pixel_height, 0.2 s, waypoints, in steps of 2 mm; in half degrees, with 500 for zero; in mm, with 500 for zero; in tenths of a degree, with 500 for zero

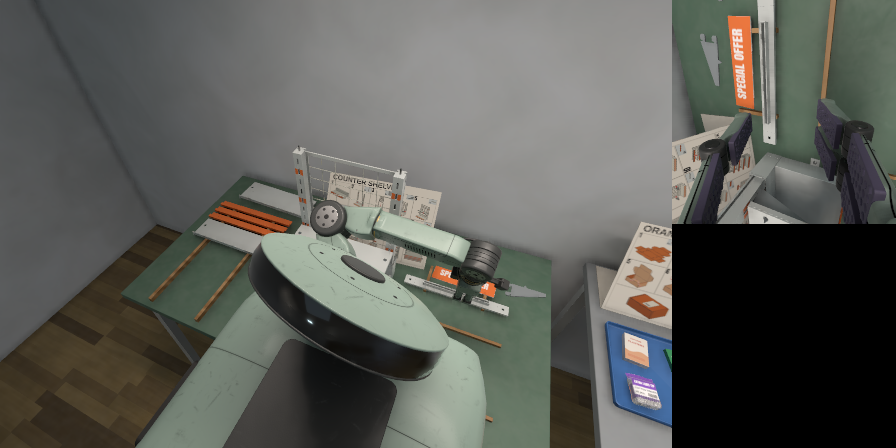R 339 811 558, 17 92 36, -37 39 -84, 57. Base. Camera 1796, -2 70 71, 100 2 0

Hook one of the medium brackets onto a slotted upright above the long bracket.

R463286493501500500500 B504467500
